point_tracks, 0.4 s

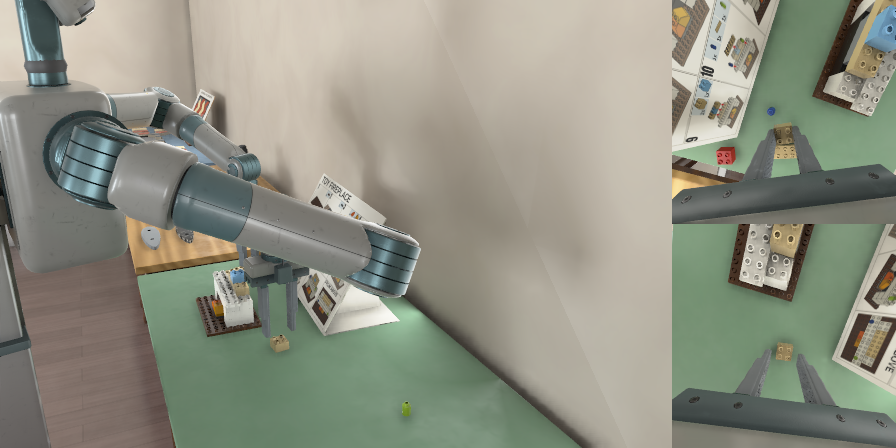R -123 222 1227, 0 94 34, 88 -16 45, 47. L -238 99 1562, 1 94 34, -66 26 -71, 30. Base. Camera 675, 0 -94 -34
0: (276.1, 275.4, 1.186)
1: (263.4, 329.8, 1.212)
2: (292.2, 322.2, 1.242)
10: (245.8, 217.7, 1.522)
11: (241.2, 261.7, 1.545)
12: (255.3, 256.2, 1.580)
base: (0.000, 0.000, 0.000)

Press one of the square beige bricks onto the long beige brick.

0: (276.0, 275.4, 1.186)
1: (263.4, 329.8, 1.212)
2: (292.2, 322.2, 1.242)
10: (240.3, 192.9, 1.450)
11: (236.4, 238.6, 1.478)
12: (249.6, 235.0, 1.503)
